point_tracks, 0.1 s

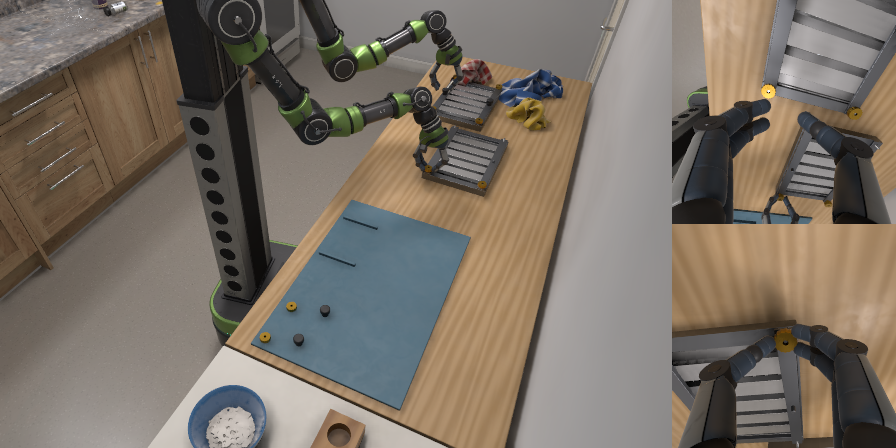R 302 -186 1633, 0 72 69, -88 -33 34, 18, tips 0 -18 144, 12 17 146, -12 17 146. L 394 -502 1831, 0 73 69, 95 21 -22, 30, tips 0 24 145, 12 -23 146, -12 -23 147. Base. Camera 1904, 0 -72 -69
0: (433.2, 134.5, 1.549)
1: (433.7, 167.3, 1.626)
2: (422.7, 164.0, 1.639)
3: (0.000, -0.018, 0.144)
4: (0.012, 0.017, 0.146)
5: (-0.012, 0.017, 0.146)
10: (448.4, 53.2, 1.748)
11: (450.2, 85.9, 1.825)
12: (436.5, 83.8, 1.836)
13: (0.000, 0.024, 0.145)
14: (0.012, -0.023, 0.146)
15: (-0.012, -0.023, 0.147)
base: (0.000, 0.000, 0.000)

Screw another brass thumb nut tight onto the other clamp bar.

0: (433.0, 134.5, 1.549)
1: (430.4, 167.7, 1.625)
2: (425.7, 163.6, 1.640)
3: (0.000, -0.017, 0.144)
4: (0.012, 0.016, 0.146)
5: (-0.012, 0.016, 0.146)
10: (448.4, 53.2, 1.749)
11: (450.2, 85.9, 1.825)
12: (436.5, 83.8, 1.837)
13: (0.000, 0.023, 0.145)
14: (0.012, -0.022, 0.146)
